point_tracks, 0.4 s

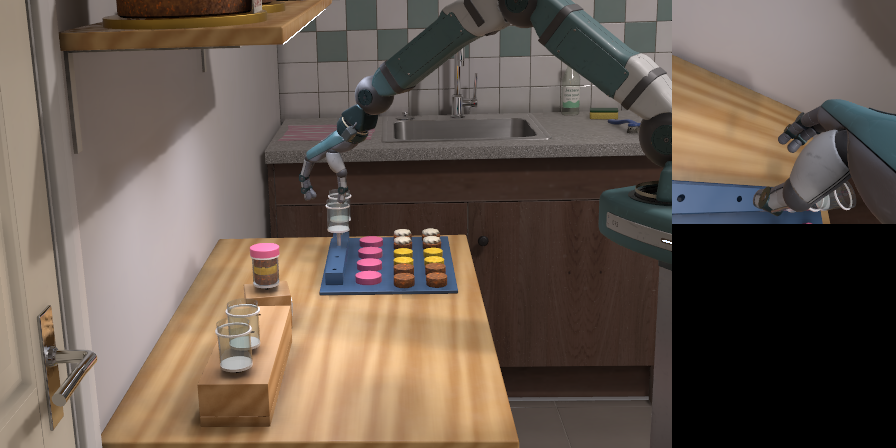R -22 -59 2022, 4 96 26, -85 -11 52, 60, tips 15 9 125, 21 85 126, 4 85 125. Base. Camera 643, -3 -96 -26
0: (321.8, 135.9, 1.991)
1: (340.9, 195.9, 2.001)
2: (307.6, 192.2, 2.043)
3: (0.015, 0.009, 0.125)
4: (0.021, 0.085, 0.126)
5: (0.004, 0.085, 0.125)
base: (0.000, 0.000, 0.000)

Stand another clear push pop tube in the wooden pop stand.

0: (331.8, 130.5, 2.077)
1: (348.9, 188.5, 2.084)
2: (319.4, 184.1, 2.133)
5: (0.004, 0.084, 0.125)
